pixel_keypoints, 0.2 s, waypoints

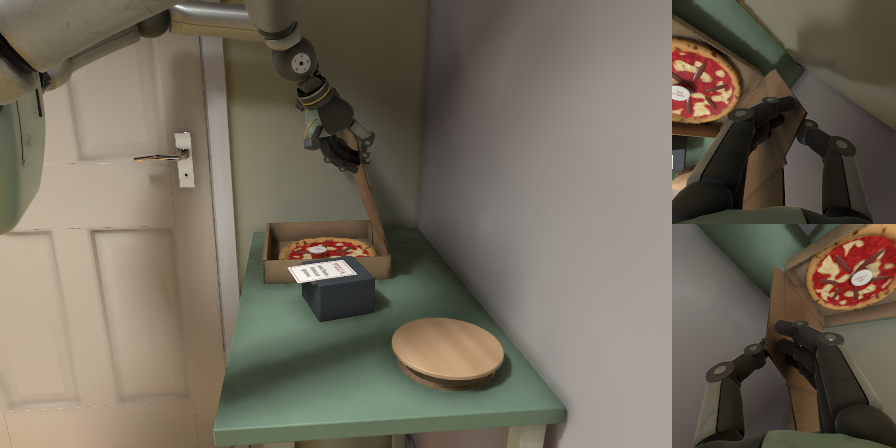R 38 -128 963, 46 64 61, -85 12 52, 2, tips 0 -20 144, 23 -1 144, 0 -1 144, -23 6 146. L 19 -216 1243, 48 78 40, 63 -62 46, 2, tips 0 13 144, 23 3 144, 0 -7 146, -23 -22 146. Base. Camera 440, 0 -95 -30

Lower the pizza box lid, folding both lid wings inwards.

R491329523524399521517401518t500509497i500500500m500500500r500489495 L483309516508368513504373516t500492496i500500500m500506497r500506498 B487499489
